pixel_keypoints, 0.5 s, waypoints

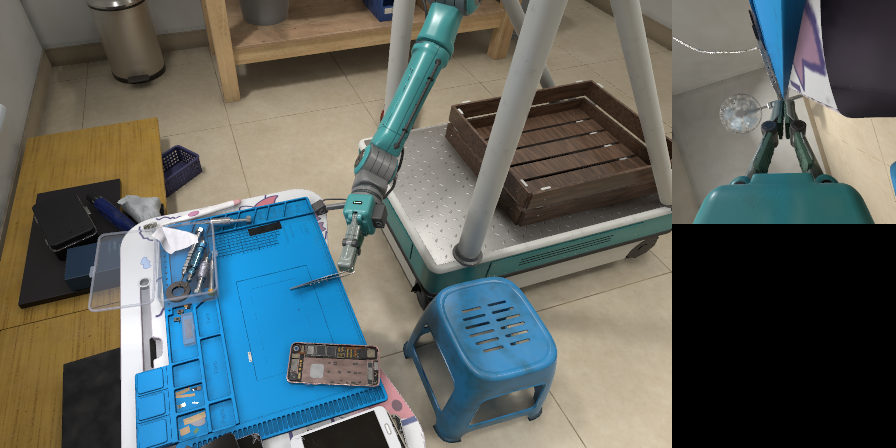R 20 70 850, -27 80 -53, 24 59 77, 0. Camera 673, 1 -69 -72

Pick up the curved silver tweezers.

R526478500508549494512564506
